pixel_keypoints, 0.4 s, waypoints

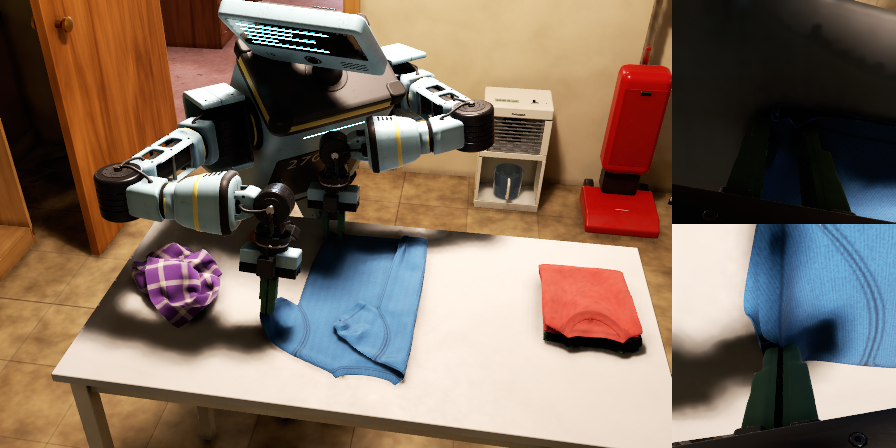R -133 161 1439, -9 95 29, 98 14 -15, 2. L -7 27 1695, -2 91 41, 98 9 -16, 22. Base. Camera 1813, -1 -83 -56

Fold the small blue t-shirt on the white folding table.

R435535500425620500438624500 L499445500506519501491517500 B500500500
